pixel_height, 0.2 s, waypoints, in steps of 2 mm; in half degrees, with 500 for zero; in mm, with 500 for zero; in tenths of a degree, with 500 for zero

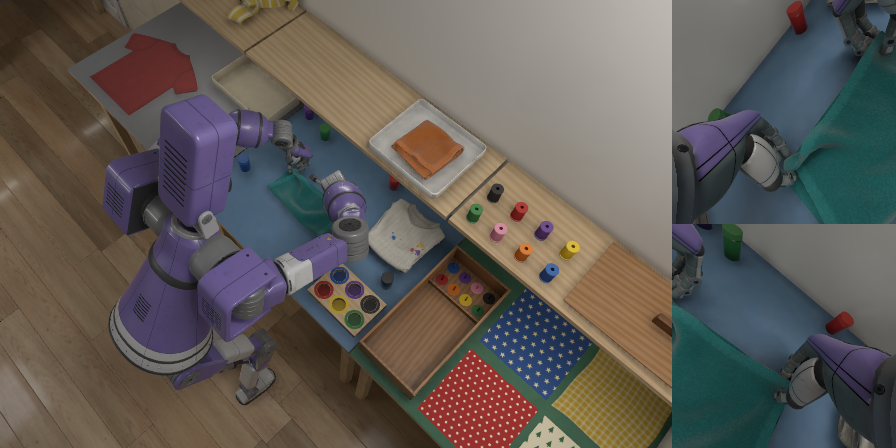R 27 1600 906, -21 95 -23, 63 31 71, 5, tips 15 37 124, 21 57 125, 4 57 125, -13 57 122. L -125 1599 1069, -31 94 -9, -84 -32 -44, 21, tips 15 -28 125, 21 -65 125, 4 -64 126, -12 -65 122. Base. Camera 2353, 1 88 47, 100 -1 0

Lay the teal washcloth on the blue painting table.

R339206382500500500525t500487500i500512500m500512500r500510499 L295166382501499500509t500505500i500496500m500495500r500495500 B500500500
